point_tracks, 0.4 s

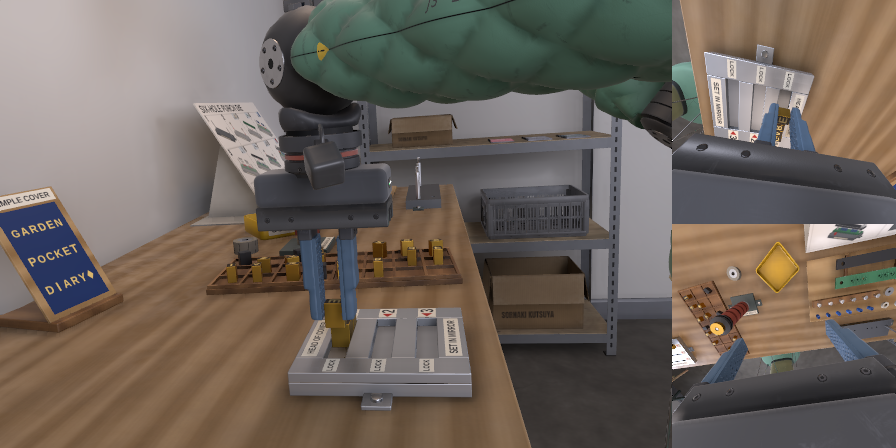R -57 -310 1061, 8 98 20, 10 -21 97, 110. L -2 71 510, 7 98 20, -98 4 19, 17. Camera 234, -7 -98 -20
0: (298.6, -12.4, 1.037)
1: (298.7, 53.3, 0.998)
2: (309.3, 58.6, 1.124)
10: (321.8, 169.0, 0.486)
11: (312.3, 303.1, 0.513)
12: (352.8, 302.8, 0.506)

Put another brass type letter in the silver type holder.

0: (298.7, -12.3, 1.037)
1: (298.7, 53.3, 0.998)
2: (309.2, 58.7, 1.124)
10: (324.4, 182.5, 0.491)
11: (322.9, 314.7, 0.516)
12: (344.8, 314.5, 0.513)
